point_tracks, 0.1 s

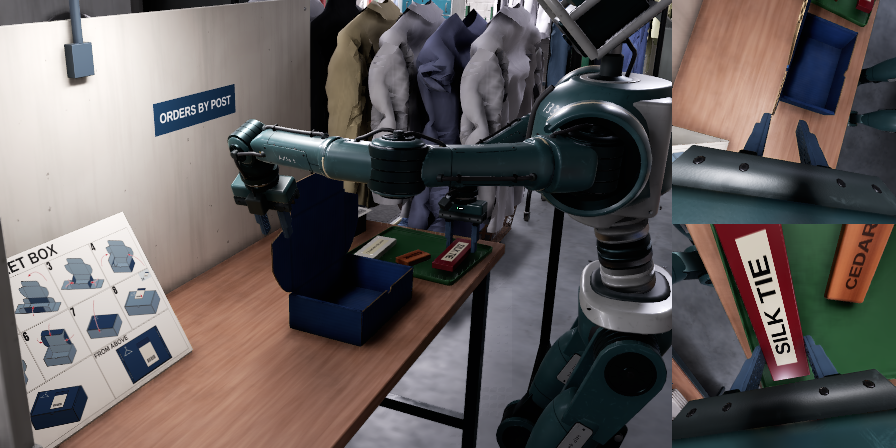R 320 54 1933, 1 94 34, -88 -15 44, 53. L -113 9 1439, 16 72 68, 92 14 -36, 36. Base. Camera 738, 1 -94 -34
0: (462.7, 199.5, 1.892)
1: (474.5, 246.7, 1.916)
2: (446.9, 242.1, 1.949)
10: (261.2, 179.9, 1.357)
11: (288.8, 229.7, 1.429)
12: (262.4, 225.6, 1.449)
base: (0.000, 0.000, 0.000)

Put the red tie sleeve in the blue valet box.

0: (455.2, 189.1, 1.852)
1: (466.6, 237.4, 1.877)
2: (440.2, 233.1, 1.908)
10: (261.2, 180.0, 1.357)
11: (288.8, 229.8, 1.428)
12: (262.4, 225.6, 1.448)
